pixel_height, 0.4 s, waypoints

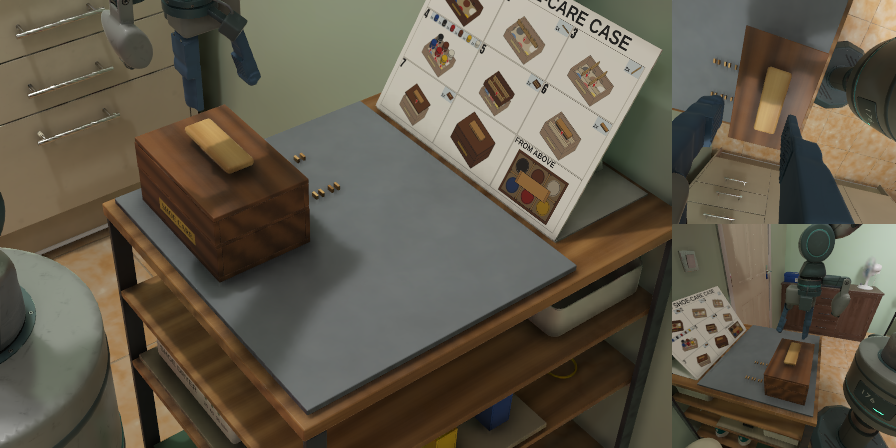R -175 803 1225, 0 100 1, -82 0 -58, 67. Base. Camera 1035, 0 64 77, 100 0 0

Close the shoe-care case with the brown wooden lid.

R183076273500500500523 B500500500
